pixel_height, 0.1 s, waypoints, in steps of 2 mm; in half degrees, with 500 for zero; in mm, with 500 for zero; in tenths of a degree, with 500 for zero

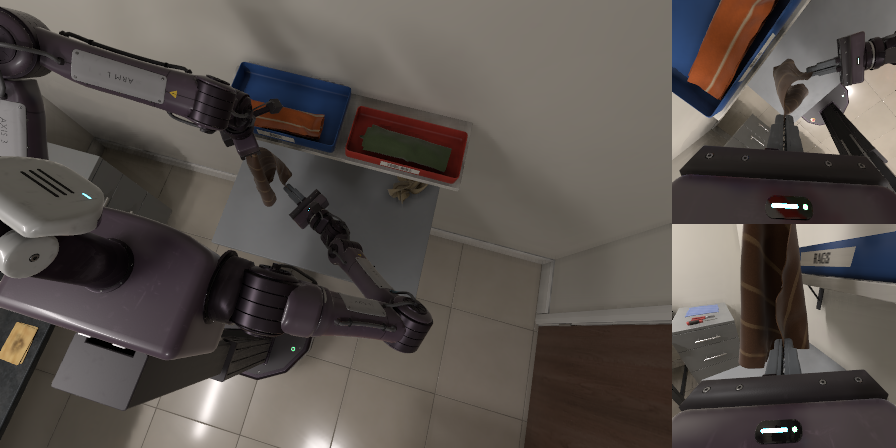R -141 1022 407, -67 15 72, 72 -10 69, 2. L -215 817 433, -5 100 8, 37 10 -93, 2. Base. Camera 2041, 0 96 28, 100 0 0

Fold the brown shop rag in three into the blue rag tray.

R293188525485474484501 L240146617502534494501 B500500500
